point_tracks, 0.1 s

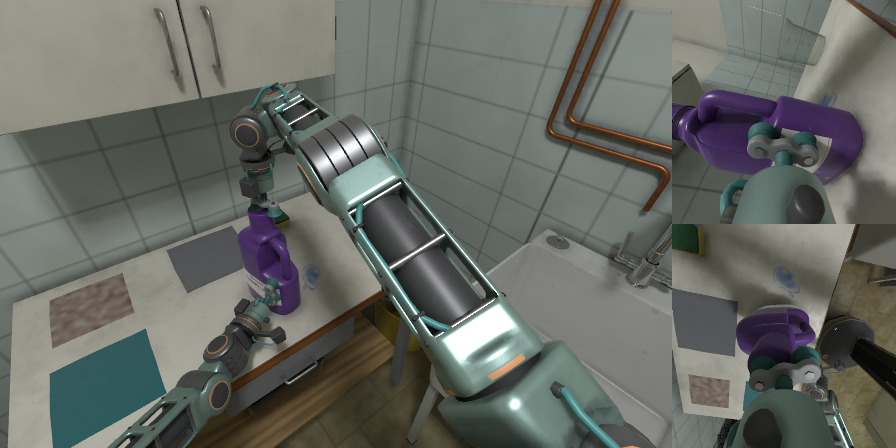R -156 -29 738, 0 80 60, 89 28 -37, 0. L -150 159 804, 37 -56 75, -2 80 60, 0. Camera 713, 0 -80 -61
0: (257.0, 160.9, 0.665)
1: (261.3, 208.7, 0.742)
2: (268.6, 211.1, 0.734)
10: (245.3, 327.5, 0.715)
11: (273.8, 291.1, 0.810)
12: (273.0, 285.5, 0.798)

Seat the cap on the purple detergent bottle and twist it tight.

0: (257.2, 163.7, 0.668)
1: (262.0, 211.2, 0.744)
2: (269.2, 213.5, 0.737)
10: (245.1, 327.6, 0.715)
11: (273.7, 290.9, 0.809)
12: (272.9, 285.4, 0.797)
